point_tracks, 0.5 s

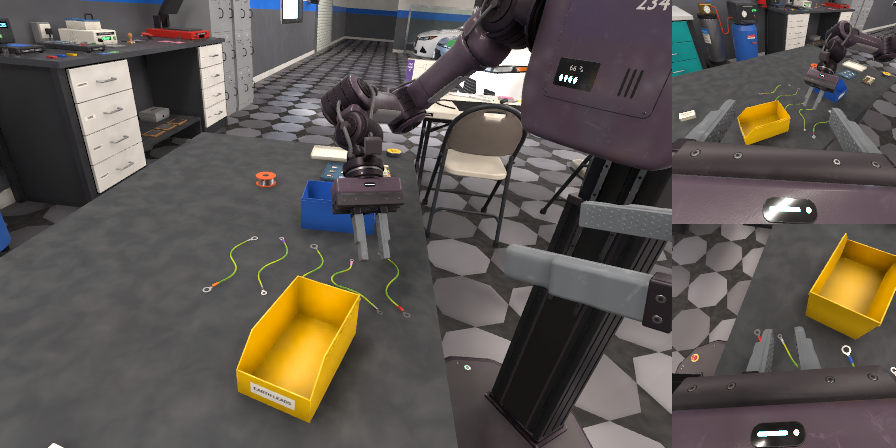R 60 46 606, 10 96 -27, -98 4 -20, 24. L 164 9 272, -63 -18 75, 77 -26 58, 110. Camera 426, 7 -87 -49
0: (364.0, 181.5, 0.638)
1: (386.1, 251.2, 0.611)
2: (359.4, 252.9, 0.602)
10: (840.8, 288.4, 0.182)
11: (599.6, 213.4, 0.310)
12: (521.9, 266.0, 0.234)

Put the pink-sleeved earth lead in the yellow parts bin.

0: (365.0, 218.2, 0.638)
1: (391.4, 288.0, 0.624)
2: (366.8, 292.6, 0.609)
10: (842.2, 289.3, 0.182)
11: (600.1, 213.9, 0.310)
12: (522.4, 266.5, 0.234)
